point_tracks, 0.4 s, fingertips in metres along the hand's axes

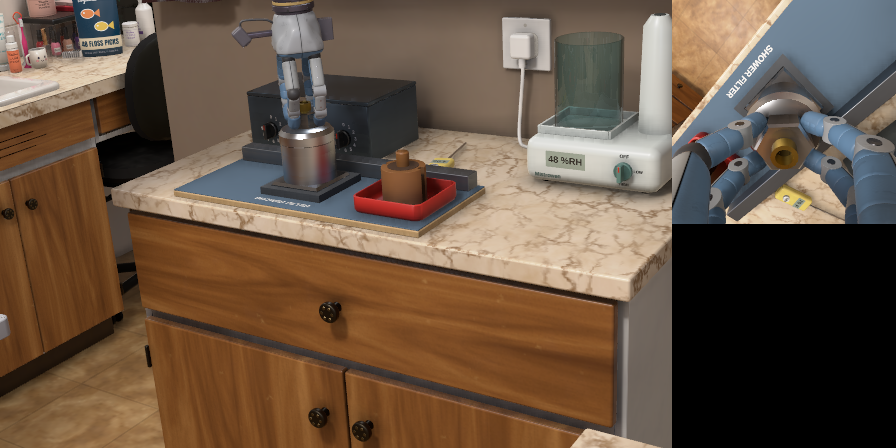R -46 -162 1546, 9 93 35, -18 -34 92, 28, tips 19 -22 148, 18 23 147, -18 23 148, -18 -23 148. Camera 517, -8 -93 -35
0: (294.8, 30.5, 1.503)
1: (305.8, 116.2, 1.524)
2: (300.8, 108.4, 1.568)
3 thumb: (0.019, -0.022, 0.148)
4 index: (0.018, 0.023, 0.147)
5 middle: (-0.018, 0.023, 0.148)
6 ring: (-0.018, -0.023, 0.148)

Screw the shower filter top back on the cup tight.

0: (294.9, 30.5, 1.503)
1: (304.4, 114.7, 1.532)
2: (302.2, 109.8, 1.559)
3 thumb: (0.018, -0.001, 0.138)
4 index: (0.018, -0.008, 0.133)
5 middle: (-0.018, -0.008, 0.134)
6 ring: (-0.018, 0.008, 0.133)
